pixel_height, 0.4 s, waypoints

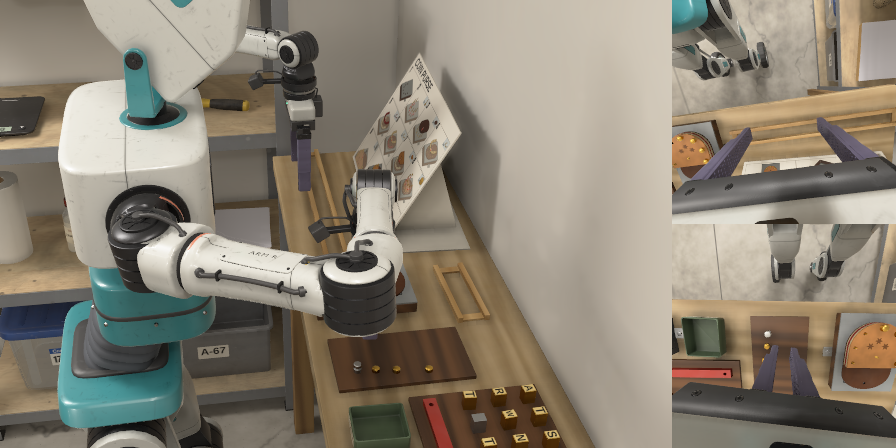R 59 883 1103, 0 100 1, -2 -1 100, 22. L -70 829 1546, 0 100 0, -15 0 99, 120. Base. Camera 957, 0 53 85, 100 0 0

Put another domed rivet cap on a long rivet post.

R378351048499500500500 L300169127501500500500 B500500500
